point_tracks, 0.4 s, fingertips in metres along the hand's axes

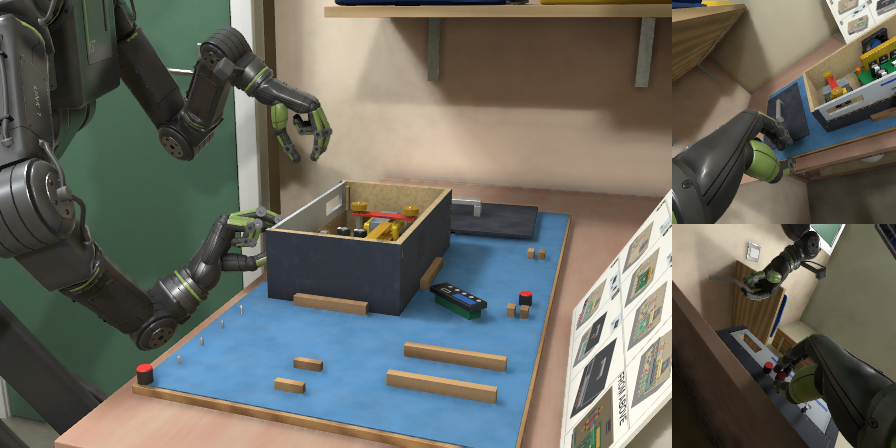R -78 23 1082, 100 -8 5, -8 -97 23, 8, tips 15 35 124, 24 57 126, 6 59 126, -10 42 58, -21 41 53. L -53 -122 1281, 18 95 26, -98 15 15, 18, tips 15 -31 124, 24 -63 126, 6 -63 125, -10 -40 66, -22 -39 59. Base. Camera 390, -1 -96 -29
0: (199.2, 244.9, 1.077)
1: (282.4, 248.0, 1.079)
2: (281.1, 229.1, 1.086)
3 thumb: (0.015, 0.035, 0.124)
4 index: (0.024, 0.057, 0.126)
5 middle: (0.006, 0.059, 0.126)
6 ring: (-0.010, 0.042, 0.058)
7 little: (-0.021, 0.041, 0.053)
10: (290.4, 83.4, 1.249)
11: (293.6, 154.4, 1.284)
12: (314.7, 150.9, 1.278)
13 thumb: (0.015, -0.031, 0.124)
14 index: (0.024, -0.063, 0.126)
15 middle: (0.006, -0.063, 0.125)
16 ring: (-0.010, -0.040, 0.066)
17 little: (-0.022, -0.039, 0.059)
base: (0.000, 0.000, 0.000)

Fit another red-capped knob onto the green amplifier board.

0: (201.0, 245.0, 1.076)
1: (284.0, 245.5, 1.079)
2: (283.1, 232.2, 1.083)
3 thumb: (0.017, 0.044, 0.122)
4 index: (0.023, 0.050, 0.124)
5 middle: (0.006, 0.056, 0.125)
10: (290.4, 83.5, 1.250)
11: (293.6, 154.4, 1.284)
12: (314.7, 150.9, 1.278)
13 thumb: (0.015, -0.030, 0.124)
17 little: (-0.021, -0.039, 0.059)
